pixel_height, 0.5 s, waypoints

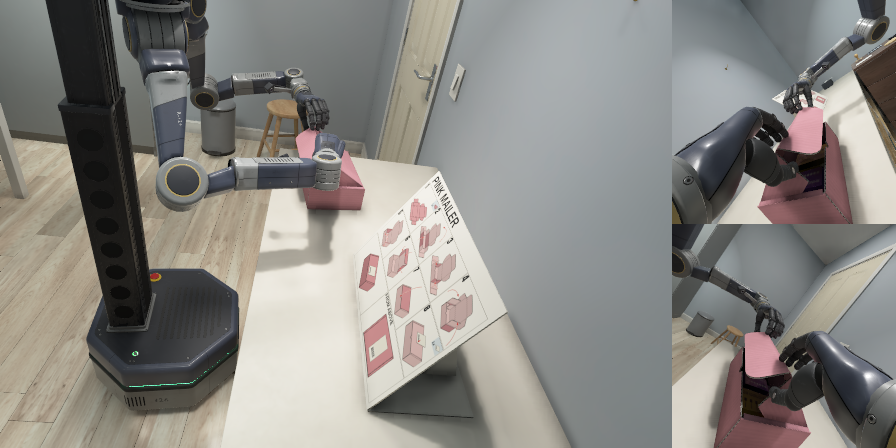R 34 507 1044, 2 74 67, 3 -67 74, 43, tips 15 18 124, 21 76 125, 5 75 126, -12 76 122, -28 79 109. L -4 508 1240, 27 75 -61, -30 67 68, 42, tips 15 -19 124, 21 -76 125, 4 -76 125, -13 -76 121, -28 -77 110. Base. Camera 660, 8 56 82, 99 -15 0

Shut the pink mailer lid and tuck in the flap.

R319149187494515504528t500487500i500514500m499515499r500513500l501510500 L310128153500500500502t500502500i500499500m500500501r500498500l500498500 B500500500
